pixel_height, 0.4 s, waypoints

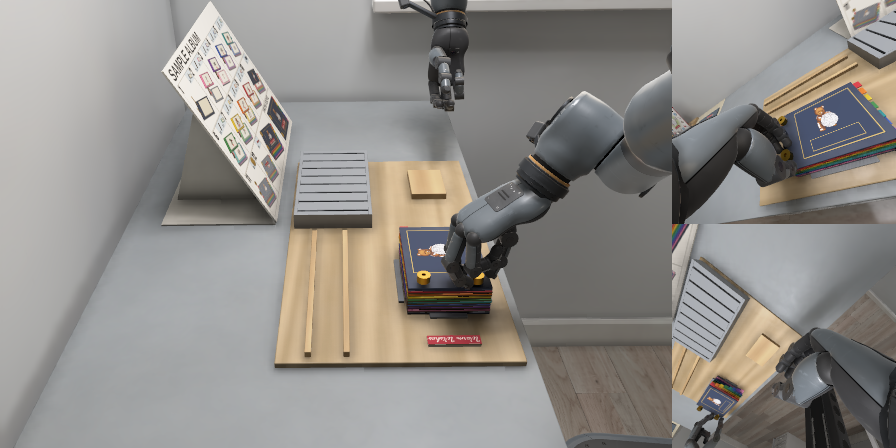R 188 433 1132, -1 26 -97, 1 97 26, 15, tips 17 31 124, 25 63 125, 6 62 125, -13 40 66. L 178 511 704, 0 100 2, 97 -1 24, 21, tips 17 -28 123, 25 -66 125, 6 -65 125, -13 -41 66. Base. Camera 582, -1 53 85, 100 1 0

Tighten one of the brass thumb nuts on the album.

R444093150500500500501t500500500i500500500m500500500r500500500 L477269072499465501485t500494500i499509499m500509500r500500500 B500500500
